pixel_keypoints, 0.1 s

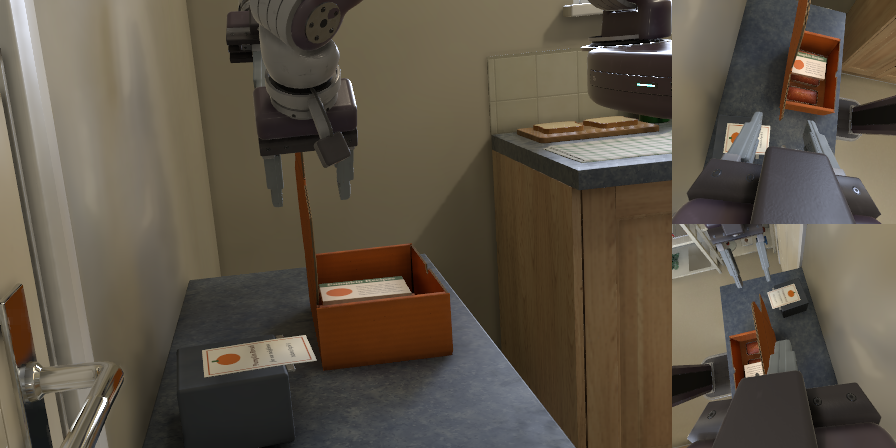R -90 -159 1039, 4 90 -43, -100 4 -1, 0. L -27 -40 868, 2 66 75, 99 -11 7, 60. Base. Camera 398, -9 -97 -23

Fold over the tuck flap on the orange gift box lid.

R417225468433343472414346471 L468312500510437500436449500 B500500500
